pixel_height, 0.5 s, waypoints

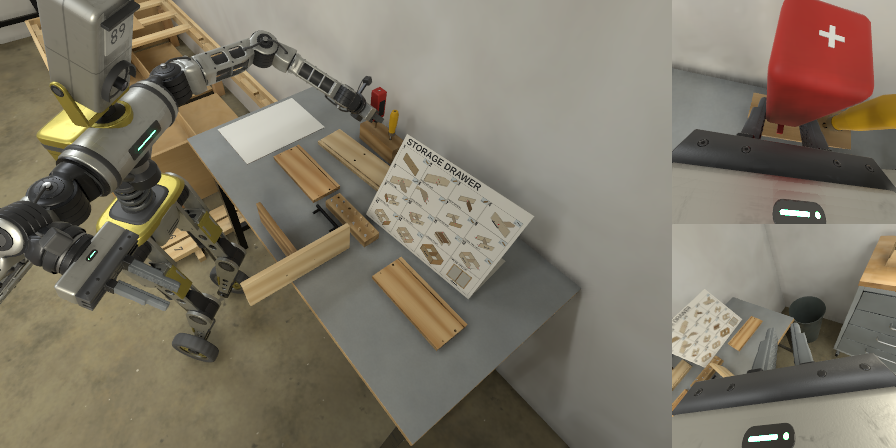R -250 501 245, 86 46 -24, -27 0 -96, 20. L 148 877 1153, 58 70 42, 59 0 -81, 42. Base. Camera 1001, 0 80 60, 100 0 0

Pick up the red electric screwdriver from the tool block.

R164293500500500500500 L377098196500500500460 B500500500
